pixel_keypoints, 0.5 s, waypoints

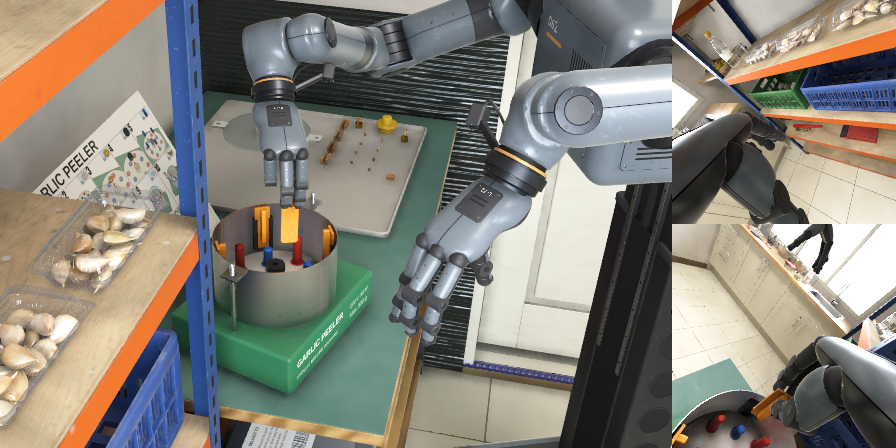R -66 -43 1316, -2 89 46, 18 45 -88, 9, tips 16 35 123, 25 60 125, 6 60 124, -13 42 57. L 117 76 949, -3 84 55, 77 -33 55, 96, tips 17 13 122, 29 -106 123, 6 -107 125, -18 -107 121. Base. Camera 958, 3 -84 -54

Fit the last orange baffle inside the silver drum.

R451373474450485472454494478t505532484i498481492m500484492r500499500 L620461500645576500569637500 B500500500
